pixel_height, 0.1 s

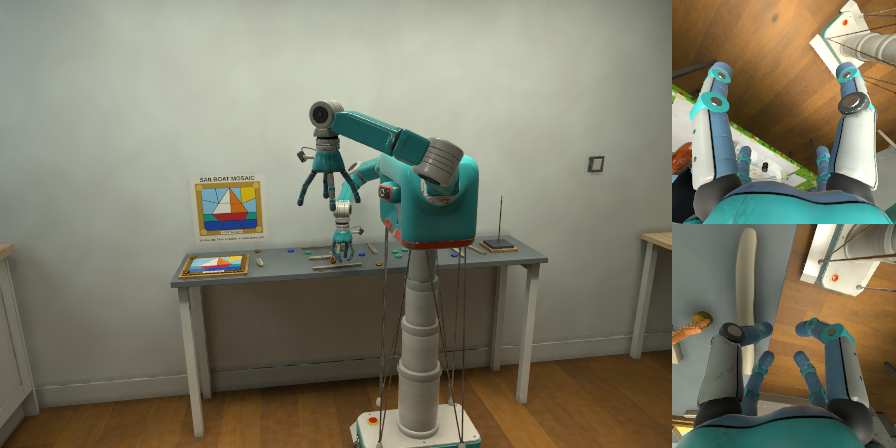R 16 671 1940, 0 100 1, -39 1 -92, 38, tips 0 -26 123, 26 0 123, 0 26 123, -26 0 123. L -22 253 1175, 0 100 0, -13 0 99, 126, tips 0 73 123, 73 0 123, 0 -73 123, -73 0 123. Base. Camera 738, -1 26 97, 100 2 0

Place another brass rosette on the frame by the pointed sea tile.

R342256067500500500501t500500500i500500500m500500500r500500500 L328199485 B448500500
